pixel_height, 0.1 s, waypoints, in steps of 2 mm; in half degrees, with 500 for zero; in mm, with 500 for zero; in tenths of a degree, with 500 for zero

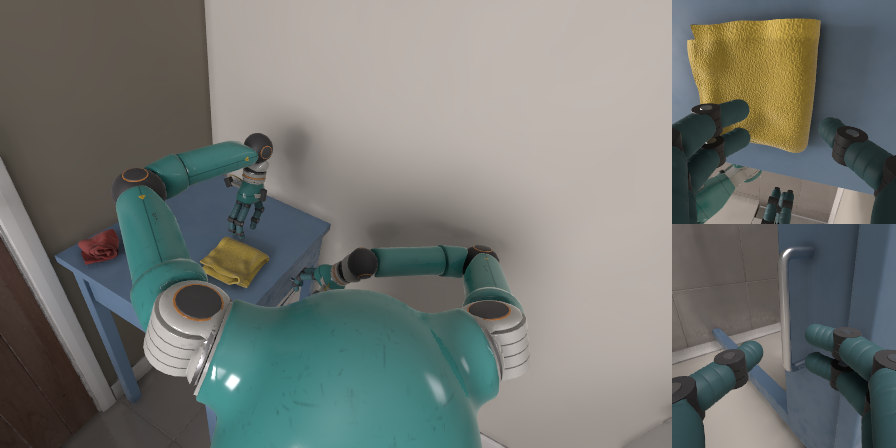R 35 749 651, -51 82 26, -73 -57 37, 30, tips 0 -24 146, 12 23 146, -12 23 147. L -151 635 756, -9 98 -19, 42 21 88, 50, tips 0 34 146, 12 -33 147, -12 -33 147. Base. Camera 1530, 10 60 79, 99 -16 0

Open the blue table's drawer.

R293296367500500500501t500500500i500500500m500500500 L246240426500499500499t500500500i500500500m500500500 B500500500
